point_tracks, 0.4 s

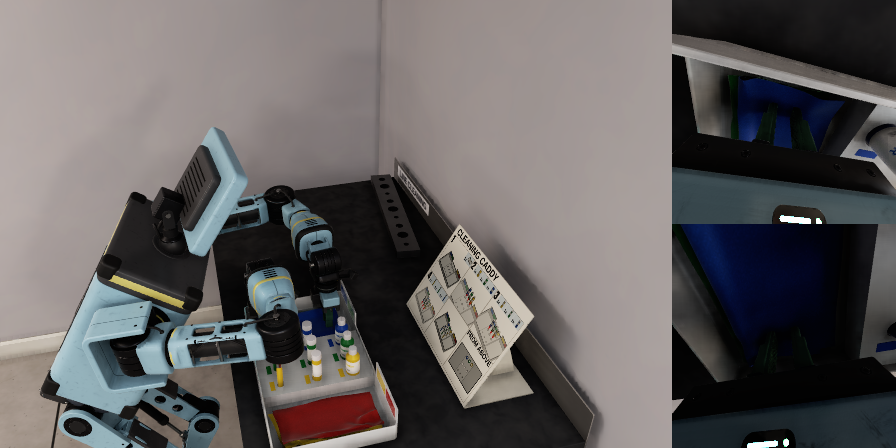R -197 306 1785, 1 85 53, 25 51 -82, 20. L -24 279 1822, 2 85 53, 25 51 -82, 20. Base. Camera 1216, -2 -85 -53
0: (262.9, 297.5, 1.721)
1: (264.9, 325.9, 1.801)
2: (267.2, 335.0, 1.768)
10: (325.7, 286.0, 1.758)
11: (328.5, 323.1, 1.806)
12: (325.2, 314.4, 1.838)
base: (0.000, 0.000, 0.000)

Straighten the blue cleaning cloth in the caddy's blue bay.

0: (262.4, 296.7, 1.721)
1: (264.8, 325.2, 1.801)
2: (267.1, 334.3, 1.768)
10: (326.1, 284.9, 1.759)
11: (328.4, 322.3, 1.805)
12: (325.2, 313.7, 1.838)
